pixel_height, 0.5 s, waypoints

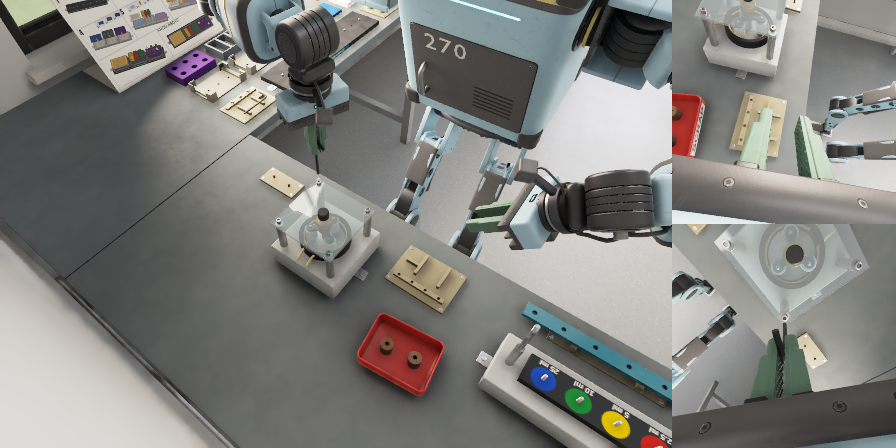R -53 548 587, 0 100 1, -88 0 -47, 5. L 215 571 432, -56 71 43, 61 0 79, 24. Base. Camera 781, -3 80 60, 100 3 0

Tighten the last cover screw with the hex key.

R316146230500500500495 L479217210500500500500 B500500500
